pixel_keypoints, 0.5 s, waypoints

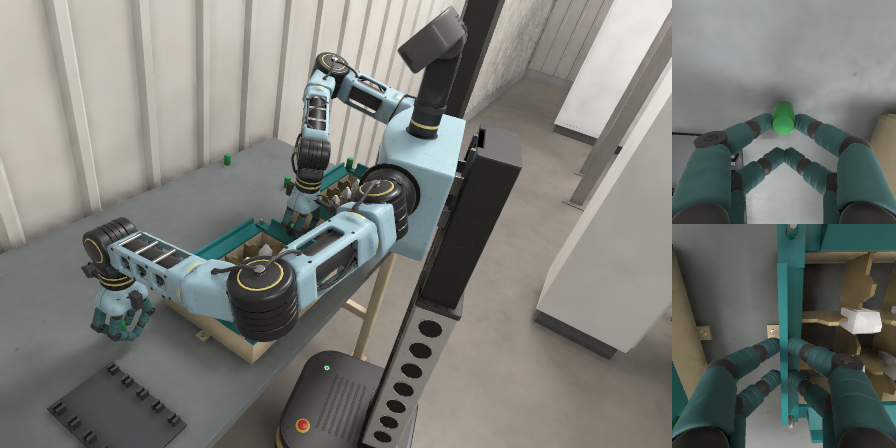R -93 22 1093, -19 81 56, -53 40 -75, 3, tips 19 -10 130, 19 9 131, -19 10 131, -19 -10 131. L -408 206 854, -17 80 57, 48 -44 76, 16, tips 19 16 130, 19 -17 130, -19 -6 127, -19 6 127. Base. Camera 760, 17 -80 -57

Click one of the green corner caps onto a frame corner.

R471438493467496497460505490t500495500i500506500m500506500r500494500 L293531457304599454295609467t500489496i500519493m500508496r500492497 B500500500
